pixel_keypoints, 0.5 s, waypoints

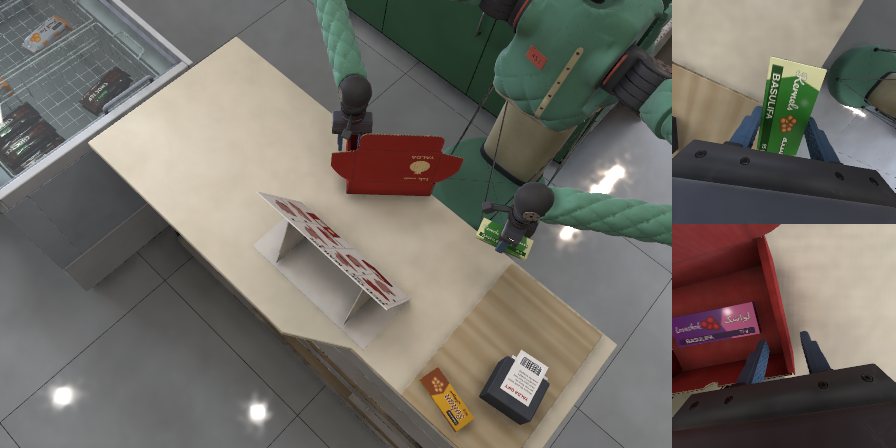R 40 -226 1688, -5 58 82, -100 -2 -5, 45. L 439 38 1503, -5 43 90, 47 -78 40, 57. Base. Camera 1499, 5 -43 -90

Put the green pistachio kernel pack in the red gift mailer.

R515349517523392516501391516 L682490500671505499662536501 B500500500
